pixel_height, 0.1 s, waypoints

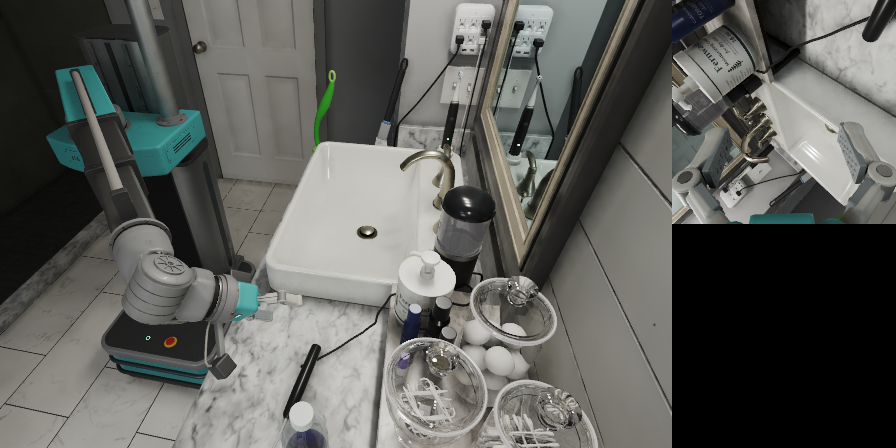R -82 484 369, 75 60 29, -66 73 20, 70. Camera 672, 0 64 77, 100 1 0

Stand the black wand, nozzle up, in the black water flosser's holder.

R288331128501500499500
